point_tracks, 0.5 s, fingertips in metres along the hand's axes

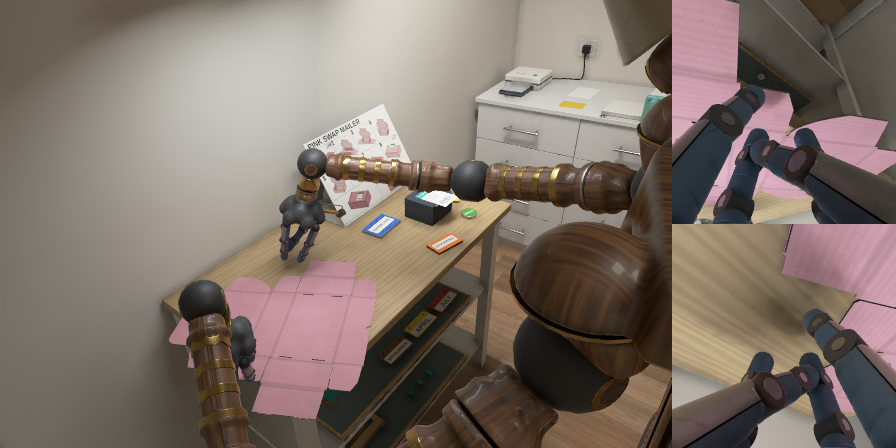R -121 71 1438, -21 82 54, -65 29 -70, 0, tips 0 28 160, 32 5 190, -1 37 191, -32 3 190. L -220 318 1077, 5 63 77, -65 61 -45, 0, tips 0 -27 161, 32 -5 190, -1 -36 191, -32 -4 189. Base. Camera 1683, -10 -84 -54
0: (301.1, 213.3, 1.374)
1: (296.4, 245.8, 1.445)
2: (291.6, 248.0, 1.431)
3 thumb: (0.000, 0.028, 0.160)
4 index: (0.032, 0.005, 0.190)
5 middle: (-0.001, 0.037, 0.191)
6 ring: (-0.032, 0.003, 0.190)
10: (223.0, 342.3, 0.984)
11: (232.2, 369.7, 1.072)
12: (238.9, 363.0, 1.081)
13 thumb: (0.000, -0.027, 0.161)
14 index: (0.032, -0.005, 0.190)
15 middle: (-0.001, -0.036, 0.191)
16 ring: (-0.032, -0.004, 0.189)
base: (0.000, 0.000, 0.000)

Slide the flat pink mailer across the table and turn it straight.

0: (302.8, 221.0, 1.391)
1: (298.0, 252.7, 1.462)
2: (293.3, 254.9, 1.448)
3 thumb: (0.000, 0.029, 0.158)
5 middle: (-0.001, 0.032, 0.190)
6 ring: (-0.032, 0.004, 0.190)
10: (226.9, 350.7, 0.998)
11: (235.3, 377.0, 1.086)
12: (241.9, 370.4, 1.095)
13 thumb: (0.000, -0.028, 0.160)
15 middle: (-0.001, -0.032, 0.189)
16 ring: (-0.032, -0.003, 0.189)
